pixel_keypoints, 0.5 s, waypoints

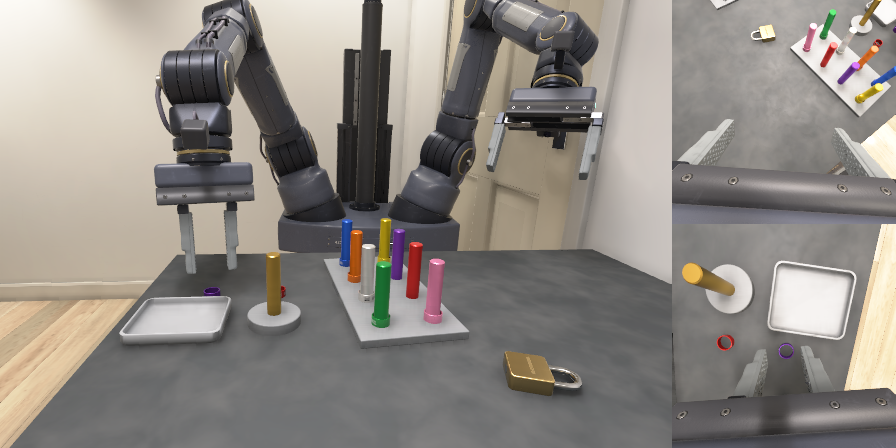R -156 47 492, 5 100 6, -95 7 -32, 37. L 288 -84 565, -34 91 -25, -82 -16 54, 110. Camera 226, 2 -97 -26

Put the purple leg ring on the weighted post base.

R369441514398579514352586515 L714309500
